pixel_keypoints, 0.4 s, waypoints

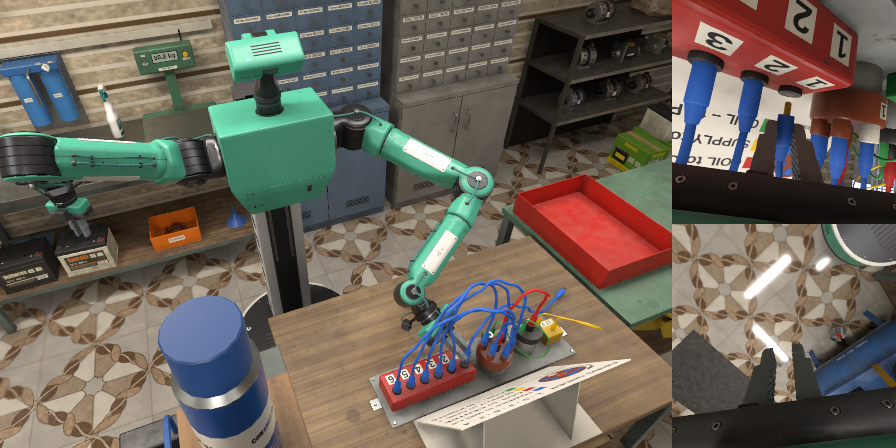R -786 25 1377, 4 76 65, 99 8 -15, 17. L 336 336 1160, 68 72 -10, 63 -51 58, 15. Base. Camera 1128, -3 -76 -65

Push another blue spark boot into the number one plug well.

R231465500 L594643505628690502624698509 B500500500
